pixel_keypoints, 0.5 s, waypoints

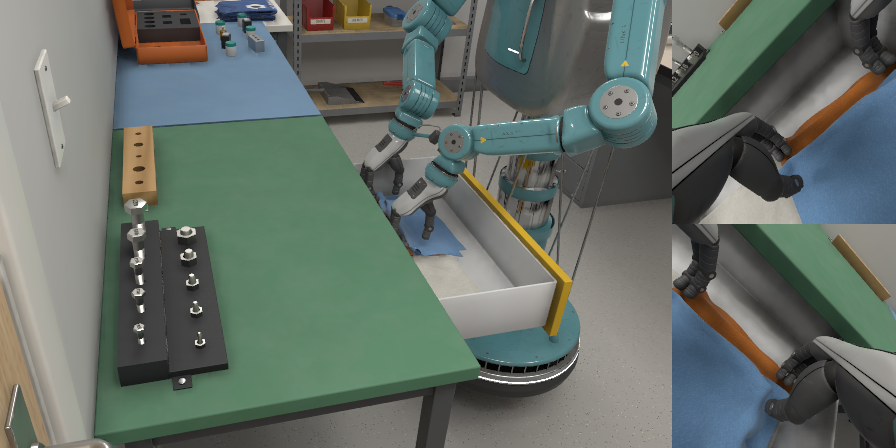R 112 -72 1449, 15 81 57, -96 27 -12, 32, tips 15 23 124, 21 70 125, 4 71 125. L 160 27 1296, 15 81 57, 95 -27 13, 32, tips 15 -23 124, 21 -70 125, 4 -71 125. Base. Camera 1430, 4 -85 -53

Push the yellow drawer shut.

R544375496562439496537449495t500500500i500499500m500499500 L575435495592505496565515495t500500500i500501500m500500500
